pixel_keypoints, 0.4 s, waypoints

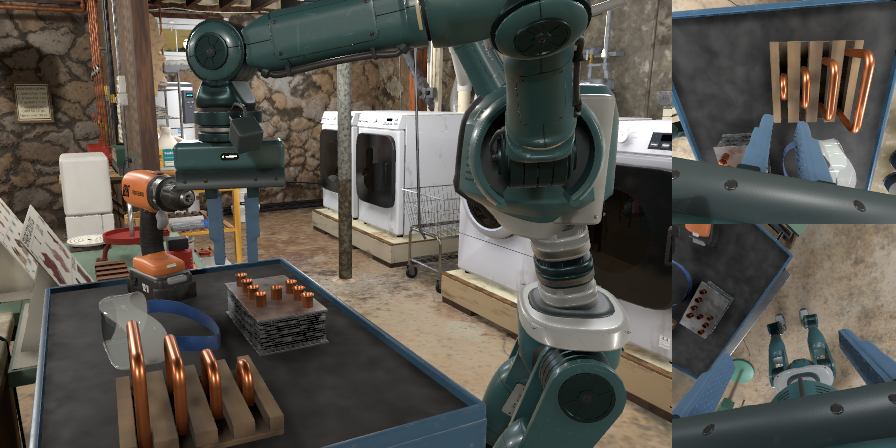R -25 -337 1069, 1 98 21, 23 -21 95, 110. L -109 30 629, 2 97 22, -99 5 -13, 24. Base. Camera 344, -1 -98 -21

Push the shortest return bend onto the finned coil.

R485134500 L397473516383636506421627523 B500500500
